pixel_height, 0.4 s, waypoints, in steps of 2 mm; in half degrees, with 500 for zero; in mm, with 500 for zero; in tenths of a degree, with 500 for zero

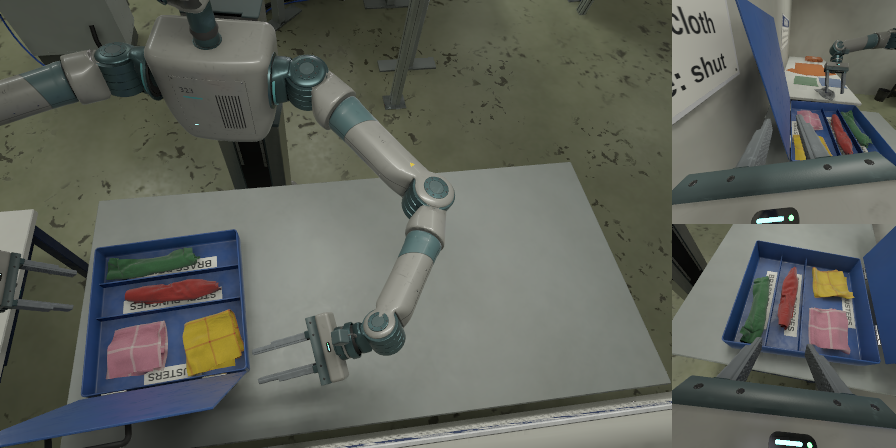R -639 1027 321, 60 79 11, 18 0 -98, 80. L -116 880 123, -92 35 -19, -27 -19 94, 45. Base. Camera 2045, 3 89 45, 100 -4 0

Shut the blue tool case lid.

R067289509 L257384592506494509500 B500500500
